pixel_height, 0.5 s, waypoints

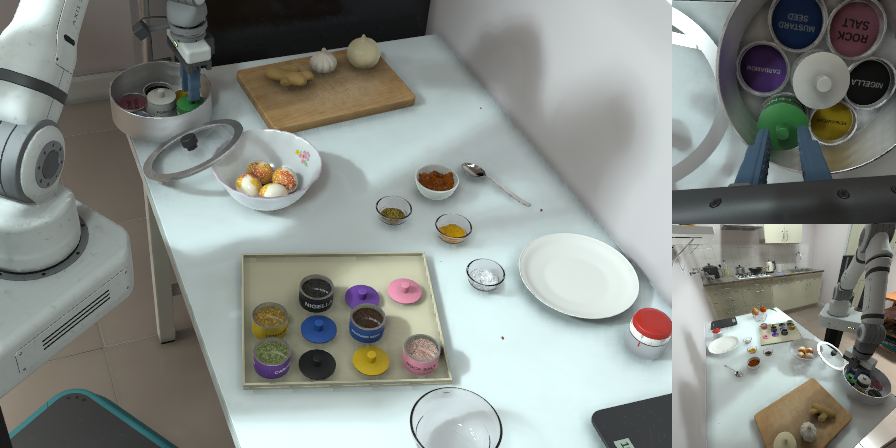R -210 1016 1477, 0 100 0, -46 0 89, 25. Base. Camera 1086, 5 67 74, 100 -7 0

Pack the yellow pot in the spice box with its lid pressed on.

R203081131500499500505 B500500500
